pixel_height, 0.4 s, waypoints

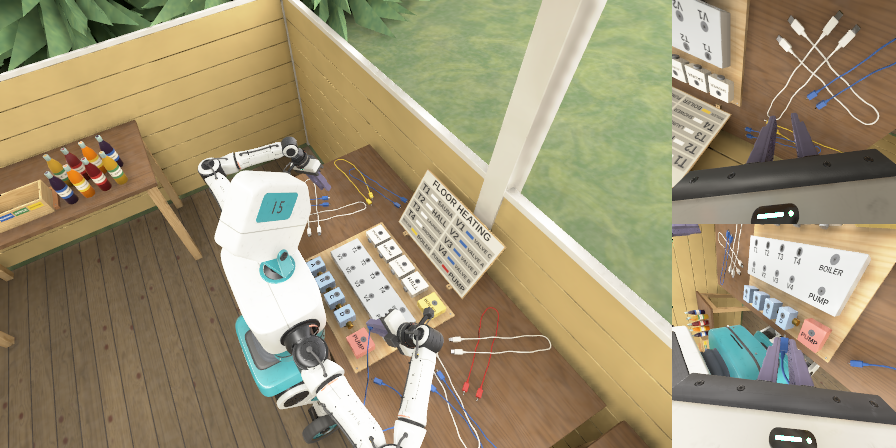R 18 1181 473, -53 72 45, 45 68 -58, 15. L -149 1216 1105, 42 91 1, -77 34 54, 27. Base. Camera 1383, -7 80 60, 100 8 0

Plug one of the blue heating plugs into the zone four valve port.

R372298189464555529485 L318188146467440486500 B500500500
